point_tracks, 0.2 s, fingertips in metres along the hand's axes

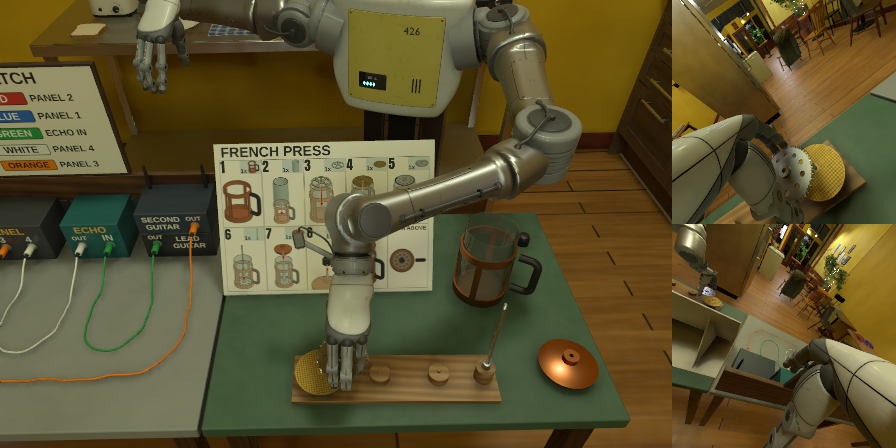R -338 -314 1073, 2 74 67, -30 64 -71, 104, tips 9 -10 133, 25 112 135, 7 113 135, -11 113 131. L 9 215 847, 2 76 65, 3 -65 76, 82, tips 11 -2 134, 26 -99 136, 7 -100 135, -11 -47 61. Base. Camera 803, -2 -74 -67
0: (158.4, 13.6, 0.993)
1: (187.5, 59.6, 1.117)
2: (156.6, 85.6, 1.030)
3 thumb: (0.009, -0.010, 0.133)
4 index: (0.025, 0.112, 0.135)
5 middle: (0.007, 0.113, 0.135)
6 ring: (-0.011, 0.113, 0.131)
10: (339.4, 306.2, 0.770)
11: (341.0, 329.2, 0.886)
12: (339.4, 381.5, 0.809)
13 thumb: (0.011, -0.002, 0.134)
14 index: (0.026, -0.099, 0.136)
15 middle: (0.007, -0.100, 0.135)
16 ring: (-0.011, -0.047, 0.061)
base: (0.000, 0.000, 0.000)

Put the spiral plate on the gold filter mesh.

0: (158.3, 13.7, 0.993)
1: (187.5, 59.6, 1.117)
2: (156.6, 85.7, 1.030)
10: (321.6, 306.1, 0.770)
11: (325.0, 333.1, 0.880)
12: (322.3, 377.7, 0.814)
13 thumb: (0.010, -0.012, 0.135)
14 index: (0.025, -0.094, 0.136)
15 middle: (0.007, -0.096, 0.135)
16 ring: (-0.011, -0.046, 0.060)
base: (0.000, 0.000, -0.001)
